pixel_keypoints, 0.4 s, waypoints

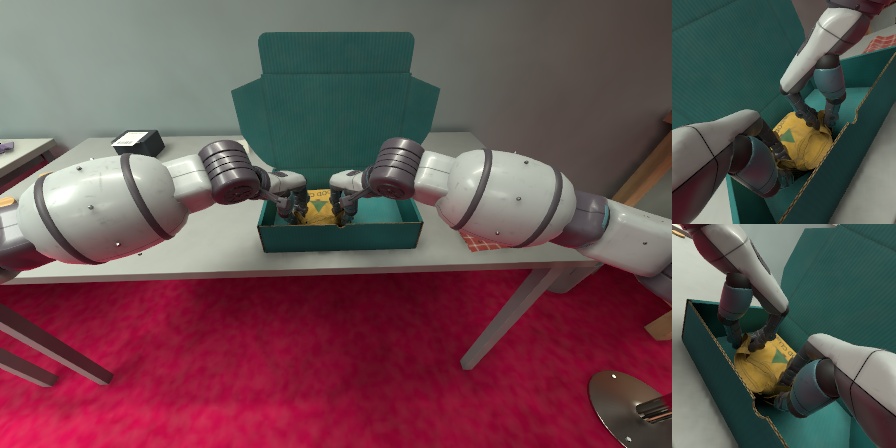R 18 -22 678, -6 65 76, -47 -69 55, 2, tips 21 45 154, 30 68 156, 6 67 155. L -102 -20 671, 5 64 76, -40 71 -57, 7, tips 21 -45 153, 30 -72 155, 6 -72 155. Base. Head -5 42. Camera 490, 0 -74 -67

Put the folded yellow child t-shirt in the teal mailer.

R509429500509491494502477506t500494497i500513497m501515499 L451430501456494493464476509t500510500i500492500m500492500 E499499
